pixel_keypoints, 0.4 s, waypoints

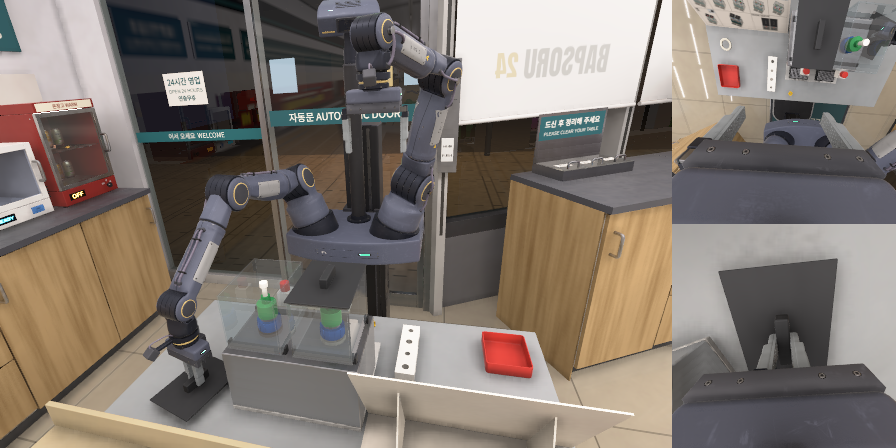R -362 400 961, 6 93 37, -86 -13 48, 17. L 87 -170 816, 7 93 37, -96 -4 27, 110. Base. Camera 1460, -7 -93 -37

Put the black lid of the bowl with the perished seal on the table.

R352677504369738498354727510 L537298500 B500500500
